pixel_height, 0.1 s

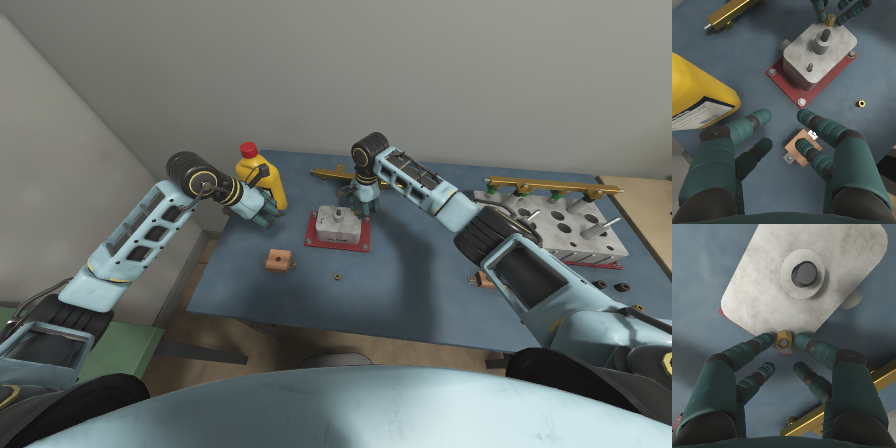R 80 558 432, 0 100 0, -51 0 86, 21, tips 19 -18 131, 19 18 131, -19 18 131, -19 -18 131. L -167 473 356, 36 88 30, 63 0 -77, 26, tips 19 21 131, 19 -21 131, -19 -21 131, -19 21 131. Base. Head -3 56. Camera 648, 0 83 56, 100 0 0

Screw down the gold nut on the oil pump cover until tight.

R360207089500477500501t499499501i500500500m500501500r500499500 L271211176500500500501t500500499i500499500m500500500r500500500 B500500500
